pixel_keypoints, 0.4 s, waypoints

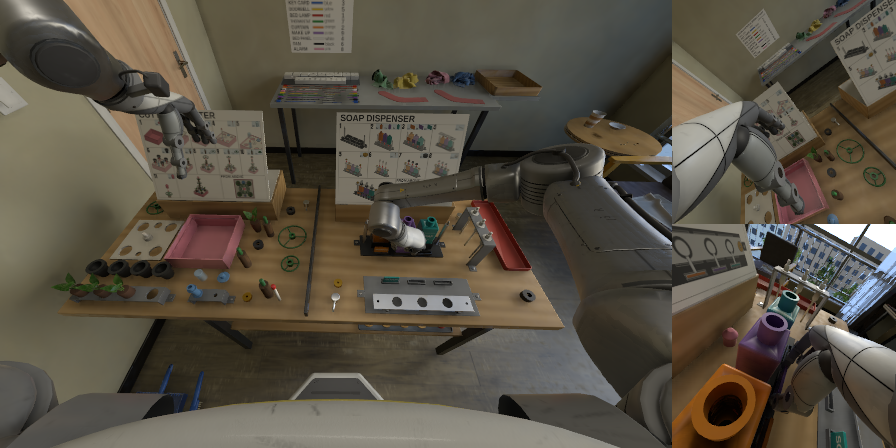R 234 79 767, 0 47 88, 100 6 -3, 27, tips 14 21 134, 17 79 135, 7 48 68, -11 47 60. L -285 -144 460, 0 64 77, 0 77 -64, 104, tips 9 10 133, 25 -112 135, 6 -113 135, -11 -113 131. Base. Head 0 50. Camera 687, 0 -64 -77

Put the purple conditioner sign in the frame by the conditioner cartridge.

R576512506562533505571534505t501517497i502484497m500500500r500499500 L327298500 B500500500 E500500
